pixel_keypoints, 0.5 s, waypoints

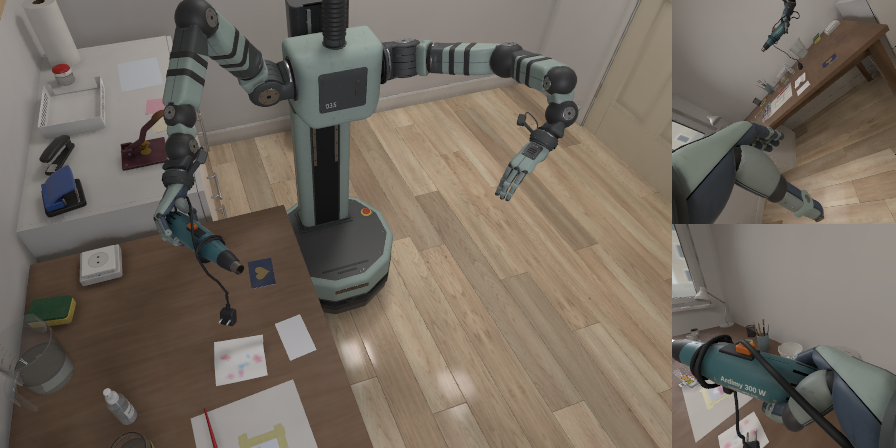R -305 30 972, 52 85 4, -72 47 -51, 21, tips 11 16 102, 18 54 105, 7 47 103, -10 46 100. L 430 -94 1173, -11 76 64, 71 -39 59, 81, tips 13 11 103, 18 -89 104, 3 -90 105, -11 -90 102. Camera 1025, 0 -67 -74

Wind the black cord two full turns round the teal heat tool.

R275426533300503520287509532t510557463i498470483m496490493r501497499 L690379500t500500501i500500500m500501500r500500500
